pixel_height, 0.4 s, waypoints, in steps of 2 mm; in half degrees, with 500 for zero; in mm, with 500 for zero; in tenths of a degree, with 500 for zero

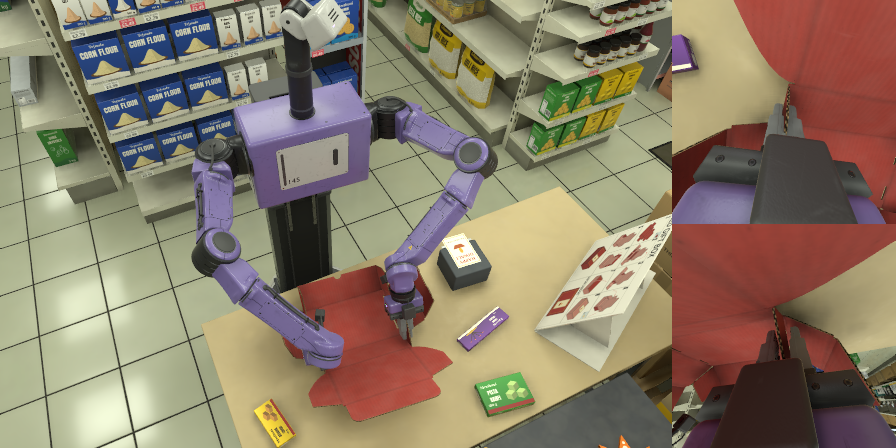R -64 1329 655, -12 91 41, -96 1 -29, 20. L 175 1333 716, 11 92 -38, -96 0 -29, 7. Base. Camera 2181, -1 77 64, 100 1 0

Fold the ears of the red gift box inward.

R318352426500500501480 L405332423499500499493 B500500500
